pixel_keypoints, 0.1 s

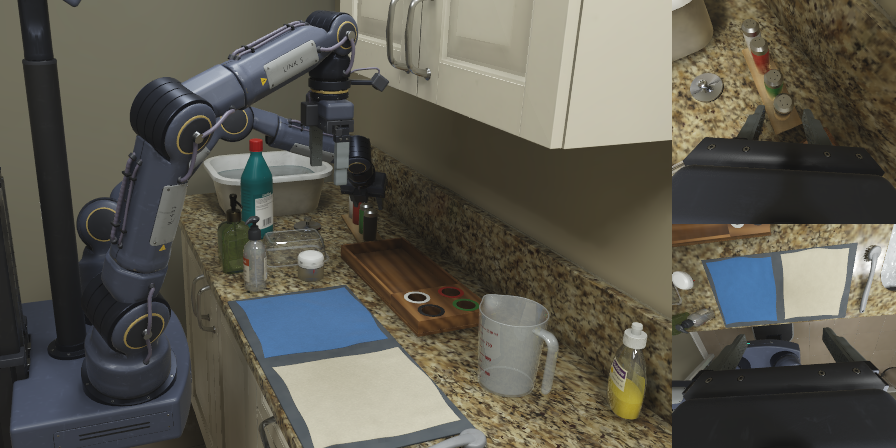R -14 -95 1231, -2 94 35, 35 33 -88, 110. L 84 -54 1868, 16 48 86, 96 11 -24, 54. Base. Camera 717, 2 -94 -35

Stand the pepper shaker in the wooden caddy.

R492311500 L525436504545475504517470504 B500500500
